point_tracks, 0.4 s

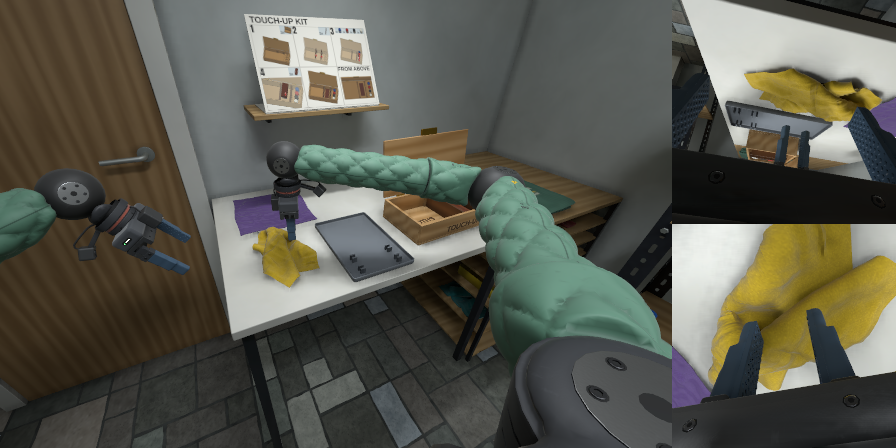R -125 20 768, -1 84 54, 13 54 -83, 36. L -339 61 599, 56 54 63, -40 -50 77, 110. Base. Head -35 32. Camera 522, 0 -84 -54
0: (287.3, 192.0, 0.703)
1: (291.0, 224.9, 0.791)
2: (290.9, 235.9, 0.745)
10: (124.5, 221.2, 0.523)
11: (182.5, 234.9, 0.649)
12: (180.3, 268.9, 0.549)
base: (0.000, 0.000, 0.000)
head: (-0.611, 0.560)

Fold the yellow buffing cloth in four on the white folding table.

0: (294.9, 196.7, 0.690)
1: (295.0, 230.1, 0.777)
2: (301.0, 240.8, 0.734)
10: (124.4, 221.2, 0.523)
11: (182.5, 234.9, 0.649)
12: (180.2, 269.0, 0.549)
head: (-0.609, 0.560)
